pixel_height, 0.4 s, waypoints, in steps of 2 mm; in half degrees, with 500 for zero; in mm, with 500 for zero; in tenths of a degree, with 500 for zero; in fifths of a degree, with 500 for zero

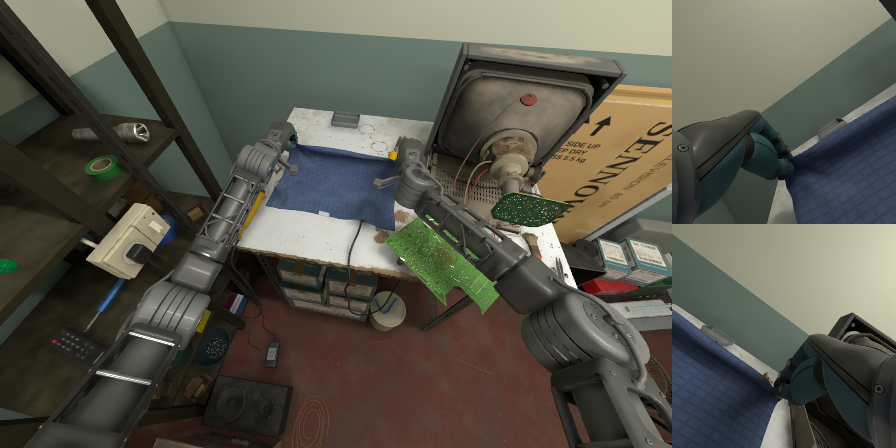R 197 482 576, 12 78 61, 14 -62 77, 0, tips 14 40 124, 21 49 125, 4 48 125, -13 47 121. L -135 473 642, 12 77 62, -15 64 -76, 0, tips 15 -40 125, 22 -52 126, 4 -51 127, -13 -47 122. Base. Head 8 55. Camera 1320, 0 82 57, 100 0 0

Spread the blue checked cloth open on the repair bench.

R398159399510501498500t508543473i496472484m502487492r500500500 L297144403509499498500t507454471i497526485m501517490r500499500 B500500500 E500500
